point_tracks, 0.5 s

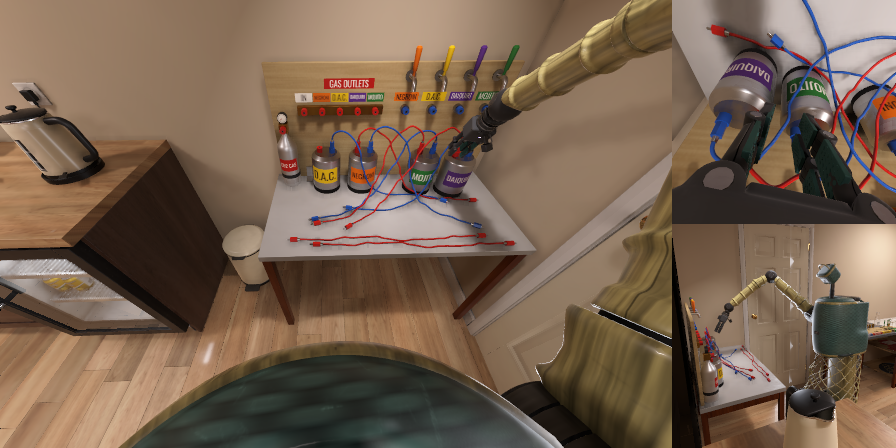R 472 -290 866, -7 22 97, -99 -14 -4, 34. Base. Camera 687, 0 -69 -72
0: (478.5, 128.4, 0.749)
1: (463.9, 149.1, 0.867)
2: (450.2, 147.0, 0.865)
base: (0.000, 0.000, 0.000)

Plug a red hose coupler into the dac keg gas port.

0: (458.9, 130.2, 0.702)
1: (443.8, 158.5, 0.811)
2: (430.0, 152.5, 0.811)
base: (0.000, 0.000, -0.001)
